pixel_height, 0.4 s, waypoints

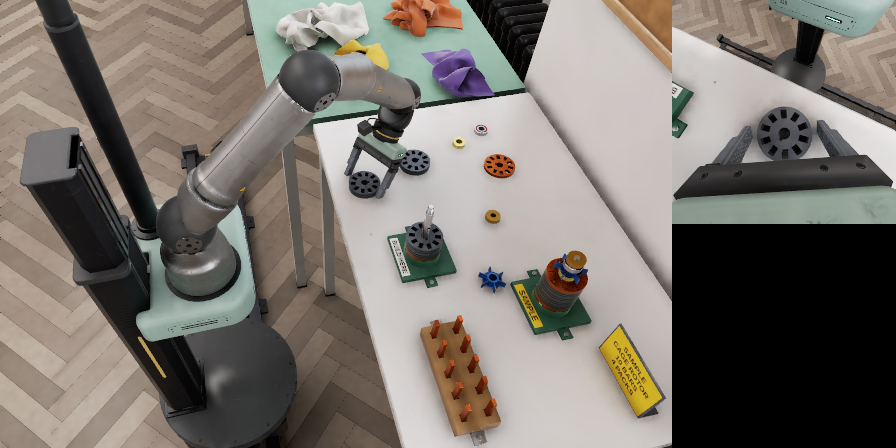R 66 958 873, -36 87 -35, -70 0 71, 92. Base. Camera 976, 0 79 61, 100 0 0

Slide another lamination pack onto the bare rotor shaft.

R364181018500500500473 B500500500
